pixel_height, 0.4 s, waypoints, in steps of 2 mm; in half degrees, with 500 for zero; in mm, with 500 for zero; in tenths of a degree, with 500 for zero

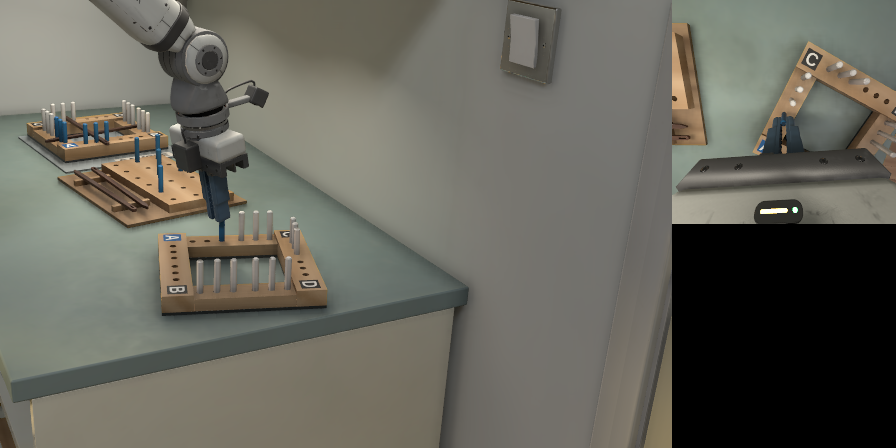R -142 433 1156, 13 98 12, 69 0 -72, 6. Base. Camera 1303, 2 36 93, 100 -5 0

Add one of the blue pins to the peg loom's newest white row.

R218216429500500500494 B500500500
